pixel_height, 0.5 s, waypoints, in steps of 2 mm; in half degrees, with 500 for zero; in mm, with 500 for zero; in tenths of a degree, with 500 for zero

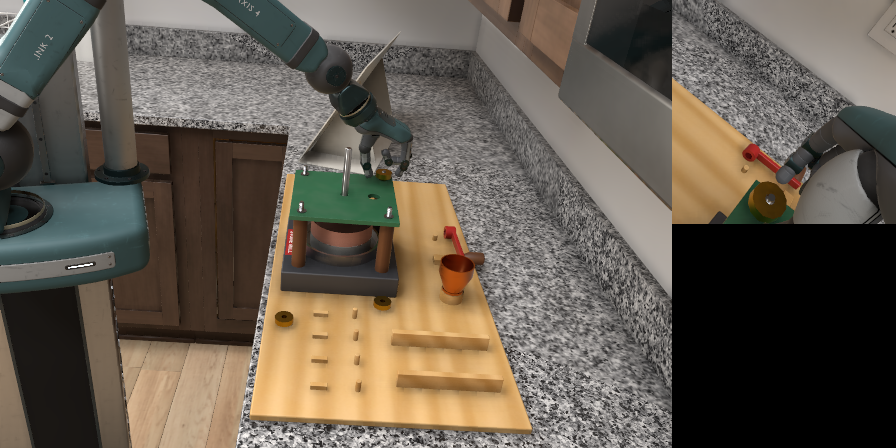R 124 467 1049, 2 98 19, 99 -4 11, 25, tips 15 19 125, 16 75 126, 6 44 74. Base. Camera 1556, 4 49 87, 100 -8 0

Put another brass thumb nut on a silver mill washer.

R387154573503515502499t500500500i500500500m500500500 B500500500
